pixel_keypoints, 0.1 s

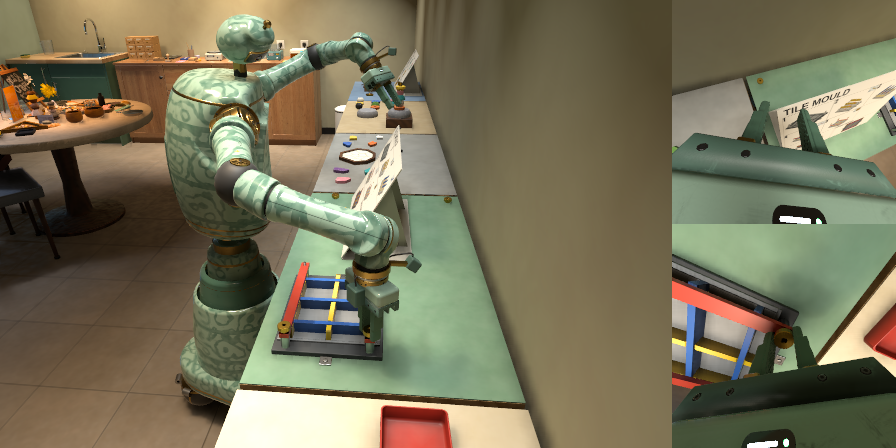R 66 206 896, 1 90 45, 52 37 -77, 25. L 184 -384 1468, 53 85 1, -59 37 -72, 40. Base. Camera 652, -2 -89 -45

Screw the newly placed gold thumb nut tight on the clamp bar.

R534578500532646499534665499 L537272500 B500500500
